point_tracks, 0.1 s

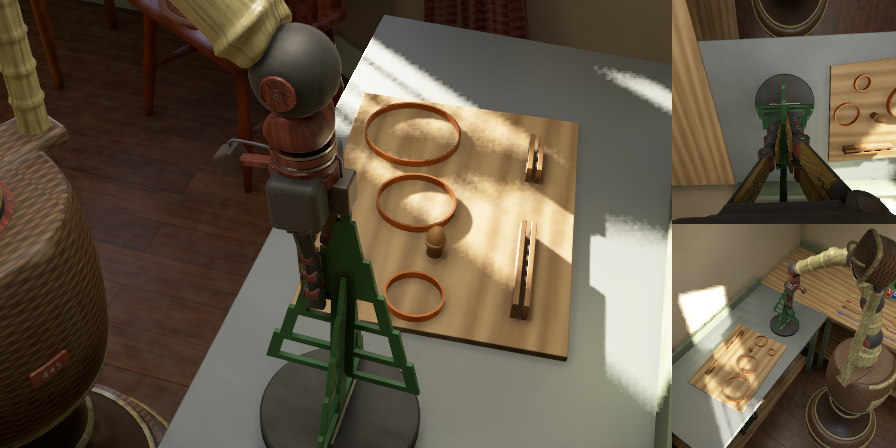R -19 71 979, 6 74 67, 30 -65 70, 5. Camera 963, 1 -72 -70
0: (308.4, 204.6, 0.899)
1: (313.6, 296.3, 0.970)
2: (320.8, 280.2, 0.987)

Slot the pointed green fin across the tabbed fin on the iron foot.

0: (308.3, 235.3, 0.928)
1: (313.2, 320.3, 1.001)
2: (318.8, 307.2, 1.015)
